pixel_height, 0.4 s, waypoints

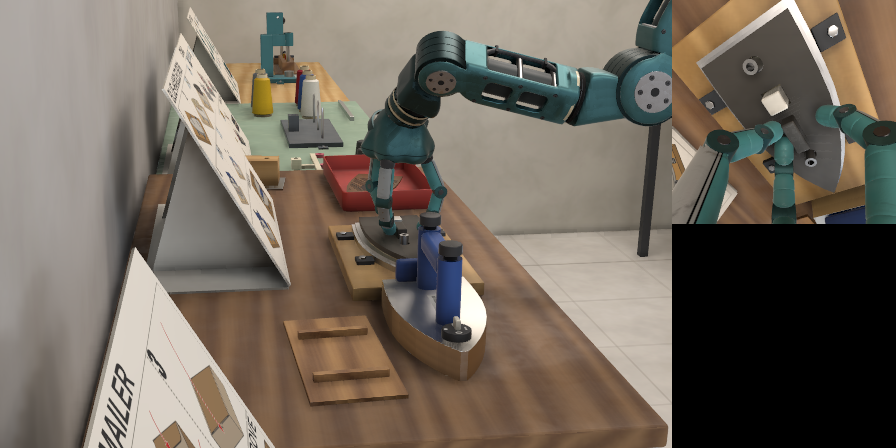R 79 393 1297, -5 100 3, 60 5 -79, 26, tips 0 -10 153, 37 21 154, -9 5 153. Base. Camera 452, 0 29 96, 100 0 0

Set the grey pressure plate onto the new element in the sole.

R392210074499503503499t500500500i499500498m500500499 B500500500
